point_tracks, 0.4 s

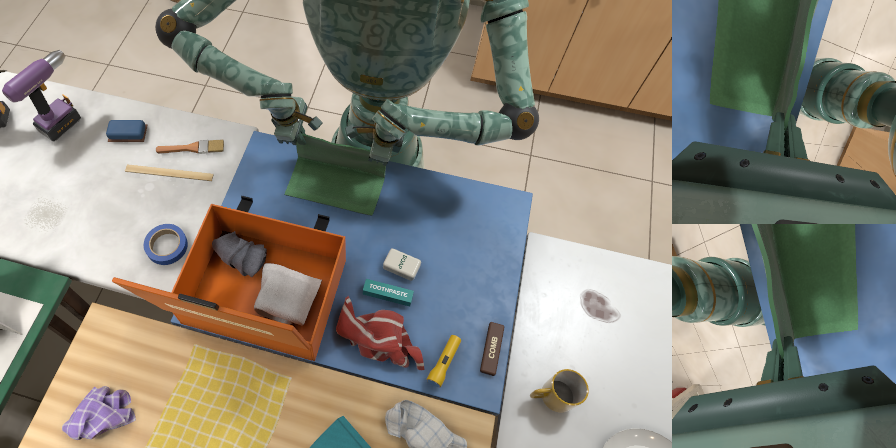R -89 -225 1557, 23 34 91, -25 93 -28, 3. L 106 -178 1526, -11 27 96, 25 -92 29, 3. Base. Camera 1368, -2 -48 -88
0: (287.0, 114.6, 1.448)
1: (302.2, 133.9, 1.560)
2: (299.9, 141.6, 1.554)
10: (384.7, 134.6, 1.411)
11: (376.9, 149.9, 1.529)
12: (374.9, 157.8, 1.522)
base: (0.000, 0.000, 0.000)

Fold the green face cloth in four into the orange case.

0: (284.2, 131.4, 1.453)
1: (301.0, 143.2, 1.567)
2: (299.1, 150.5, 1.565)
10: (381.1, 151.8, 1.417)
11: (375.2, 159.6, 1.537)
12: (373.4, 167.0, 1.534)
